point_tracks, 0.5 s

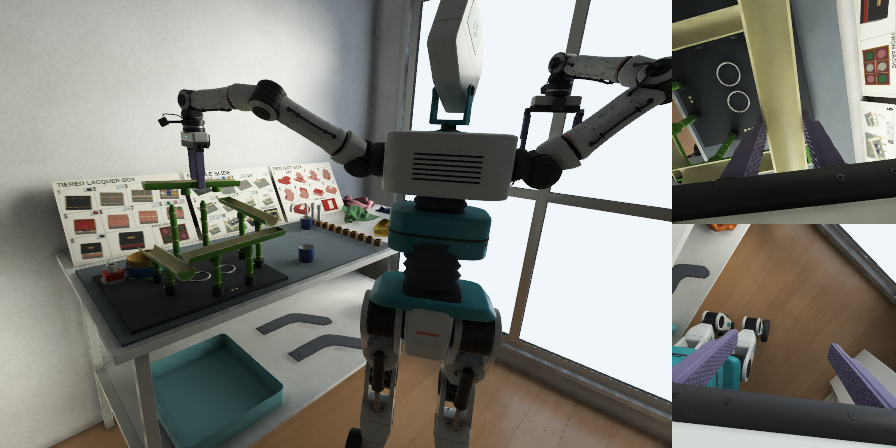R 684 -241 1116, -3 96 28, 97 10 -24, 128. L -453 -132 1124, -3 96 29, -63 -24 74, 47. Base. Camera 1285, 3 -96 -28
0: (552.4, 110.7, 1.082)
1: (519.8, 148.1, 1.133)
2: (570.2, 150.5, 1.098)
10: (194.1, 145.6, 1.089)
11: (194.0, 181.4, 1.148)
12: (200.8, 184.5, 1.099)
base: (0.000, 0.000, 0.000)

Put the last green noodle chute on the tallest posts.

0: (552.6, 110.7, 1.082)
1: (520.0, 148.2, 1.133)
2: (570.4, 150.6, 1.098)
10: (179.5, 151.4, 1.059)
11: (179.2, 188.2, 1.112)
12: (186.9, 191.0, 1.073)
